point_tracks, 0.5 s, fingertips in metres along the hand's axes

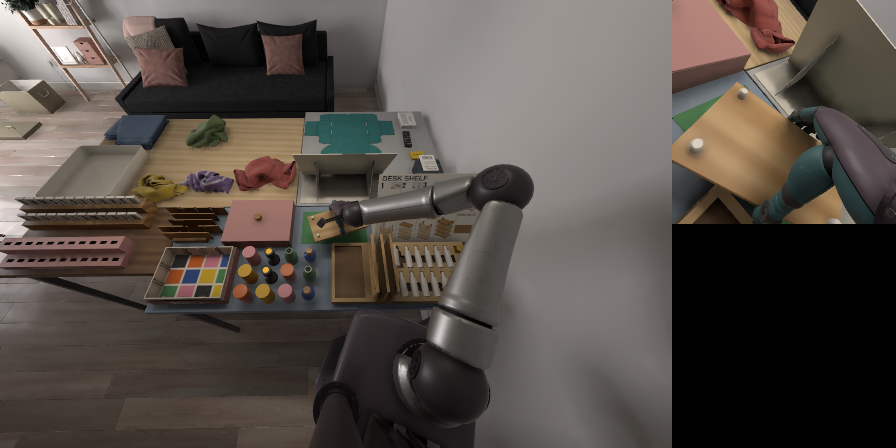R 6 -10 897, 0 52 85, -34 -81 49, 96, tips 17 -18 120, 21 114 120, 4 112 123, -12 112 120, -28 105 102. Camera 868, 0 -53 -85
0: (336.9, 202.7, 0.794)
1: (341.6, 232.5, 0.869)
2: (331.7, 209.3, 0.925)
3 thumb: (0.017, -0.018, 0.120)
4 index: (0.021, 0.114, 0.120)
5 middle: (0.004, 0.112, 0.123)
6 ring: (-0.012, 0.112, 0.120)
7 little: (-0.028, 0.105, 0.102)

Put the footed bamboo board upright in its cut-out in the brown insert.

0: (341.9, 207.7, 0.714)
1: (352.5, 237.0, 0.795)
2: (329.6, 217.6, 0.838)
3 thumb: (0.014, -0.003, 0.123)
4 index: (0.021, 0.103, 0.124)
5 middle: (0.005, 0.101, 0.125)
6 ring: (-0.012, 0.103, 0.122)
7 little: (-0.028, 0.104, 0.102)
